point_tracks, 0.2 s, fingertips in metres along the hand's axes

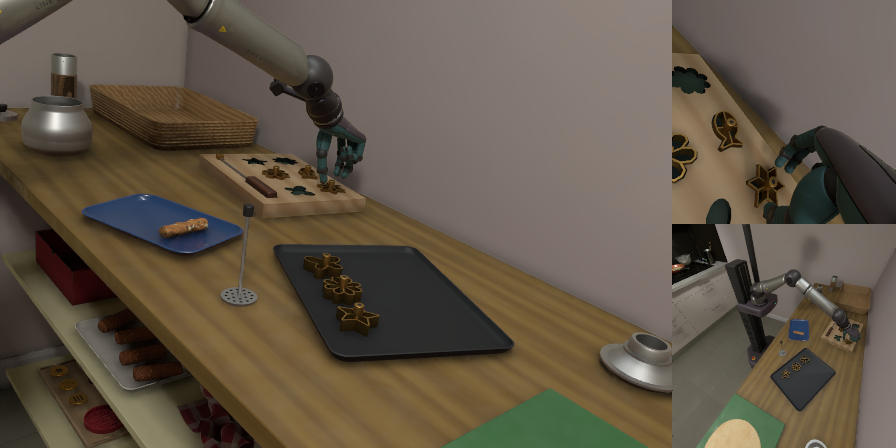R -5 -102 1285, -9 91 40, 60 -27 76, 41, tips 15 15 124, 24 71 125, 6 72 125, -10 40 62, -21 40 57. Base. Camera 412, 15 -93 -34
0: (337.9, 114.1, 1.237)
1: (323.5, 175.7, 1.262)
2: (341.6, 169.2, 1.308)
3 thumb: (0.015, 0.015, 0.124)
4 index: (0.024, 0.071, 0.125)
5 middle: (0.006, 0.072, 0.125)
6 ring: (-0.010, 0.040, 0.062)
7 little: (-0.021, 0.040, 0.057)
base: (0.000, 0.000, 0.000)

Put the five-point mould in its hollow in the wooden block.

0: (342.1, 103.1, 1.183)
1: (327.9, 167.2, 1.210)
2: (344.6, 161.6, 1.251)
3 thumb: (0.015, 0.022, 0.125)
5 middle: (0.006, 0.071, 0.125)
6 ring: (-0.010, 0.041, 0.063)
7 little: (-0.021, 0.040, 0.059)
